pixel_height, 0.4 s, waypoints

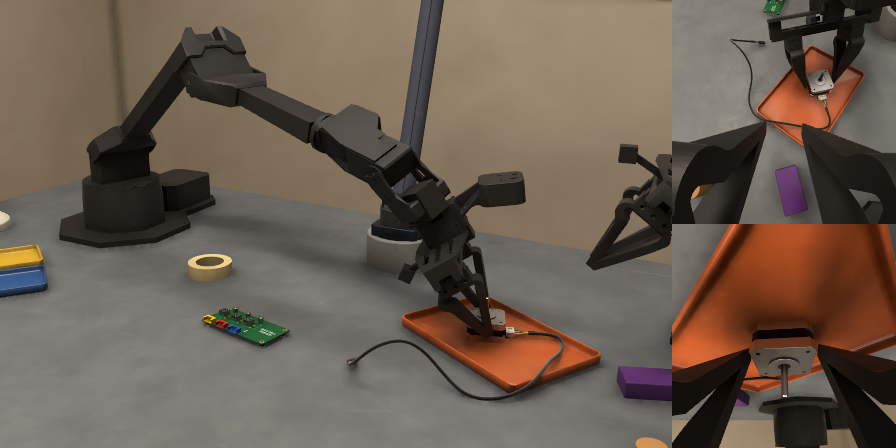R 169 355 770, 54 83 -9, 16 0 99, 54. L 255 246 666, -56 80 21, 43 6 90, 28. Camera 382, 0 31 95, 100 0 0

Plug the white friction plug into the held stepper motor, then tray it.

R480289058500500499512 L603256136
